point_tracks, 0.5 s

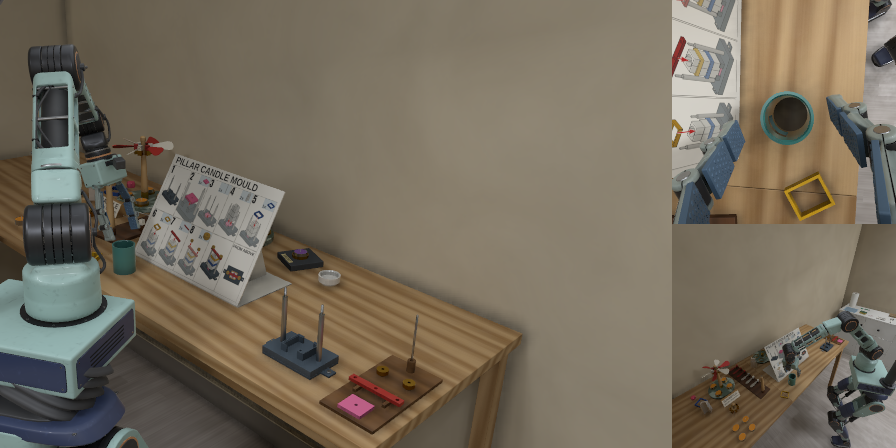R -551 10 1755, 23 95 23, -40 30 -87, 84. Base. Camera 798, 7 -93 -36
0: (106.4, 182.1, 1.728)
1: (133.7, 220.9, 1.800)
2: (106.7, 233.4, 1.710)
base: (0.000, 0.000, 0.000)

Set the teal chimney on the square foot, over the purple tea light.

0: (108.6, 191.4, 1.733)
1: (135.7, 229.7, 1.806)
2: (108.9, 242.6, 1.716)
